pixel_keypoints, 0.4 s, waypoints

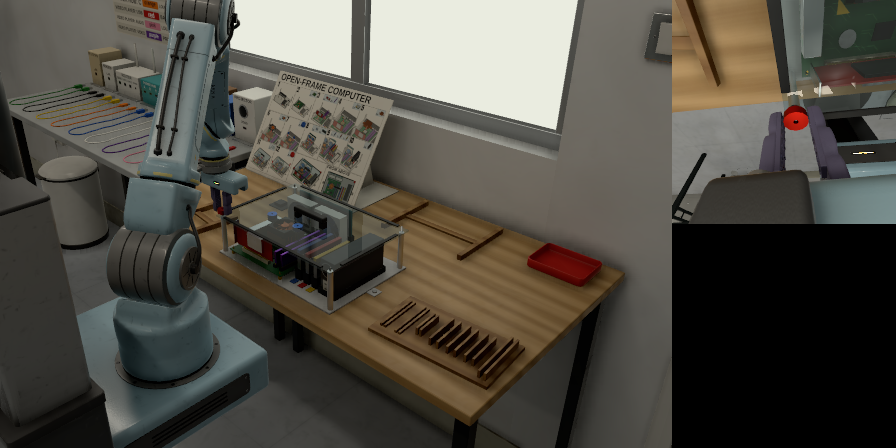R -258 -40 1431, 0 88 47, 78 29 -55, 22. Base. Camera 742, 0 -89 -46

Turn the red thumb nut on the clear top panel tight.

R380396501383467503387475500 B500500500
